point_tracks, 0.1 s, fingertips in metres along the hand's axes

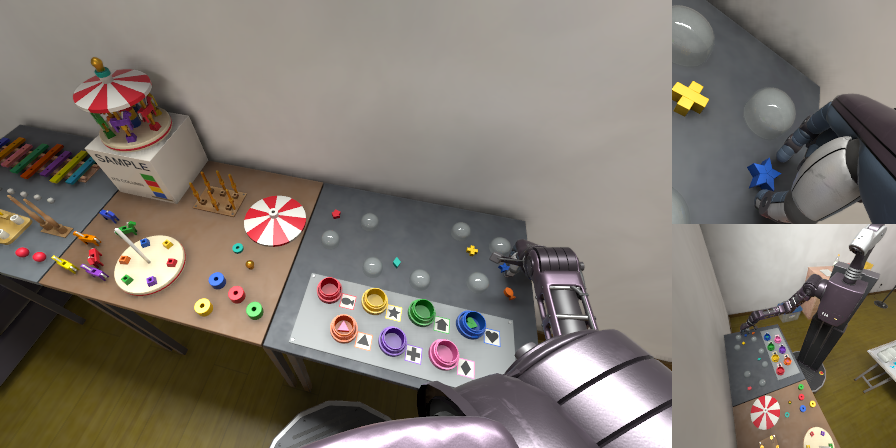R 402 99 739, 0 58 81, 47 -72 51, 16, tips 13 20 104, 13 60 105, 6 36 62, -8 34 55, -18 33 50. Base. Head -20 54. Camera 679, 0 -58 -81
0: (534.8, 237.6, 0.641)
1: (506.8, 271.8, 0.730)
2: (509.7, 259.8, 0.748)
3 thumb: (0.013, 0.020, 0.104)
4 index: (0.013, 0.060, 0.105)
5 middle: (0.006, 0.036, 0.062)
6 ring: (-0.008, 0.034, 0.055)
7 little: (-0.018, 0.033, 0.050)
base: (0.000, 0.000, 0.000)
head: (-0.352, 0.949)

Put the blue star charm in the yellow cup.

0: (533.6, 239.5, 0.645)
1: (506.2, 272.5, 0.735)
2: (508.7, 261.9, 0.751)
3 thumb: (0.013, 0.024, 0.104)
4 index: (0.013, 0.057, 0.105)
head: (-0.350, 0.947)
